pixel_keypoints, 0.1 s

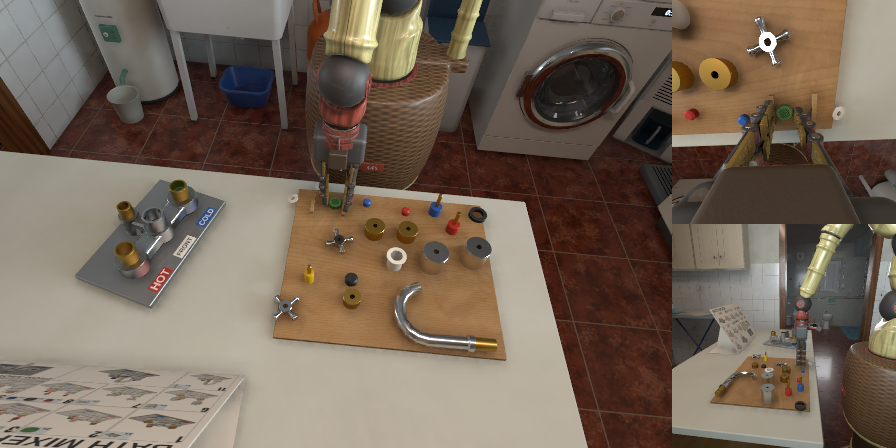R 0 -57 856, -5 60 80, -100 -10 2, 31. Camera 686, 5 -60 -80

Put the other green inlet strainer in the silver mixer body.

R502395500508460500490457500
